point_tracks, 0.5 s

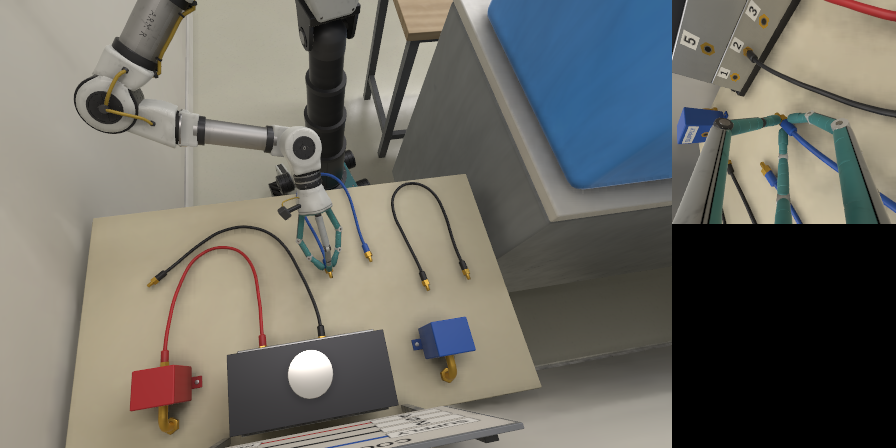R -20 99 850, 19 91 38, -25 -33 91, 14, tips 0 -12 198, 13 6 199, -13 6 199. Base. Camera 1716, 5 -40 -91
0: (316.3, 218.8, 0.805)
1: (328.3, 267.2, 0.835)
2: (325.1, 261.1, 0.865)
3: (0.000, -0.012, 0.198)
4: (0.013, 0.006, 0.199)
5: (-0.013, 0.006, 0.199)
base: (0.000, 0.000, 0.000)

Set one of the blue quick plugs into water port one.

0: (339.1, 252.2, 0.760)
1: (344.8, 303.6, 0.786)
2: (343.4, 299.2, 0.805)
3: (0.000, -0.011, 0.198)
4: (0.008, 0.004, 0.198)
5: (-0.007, 0.005, 0.198)
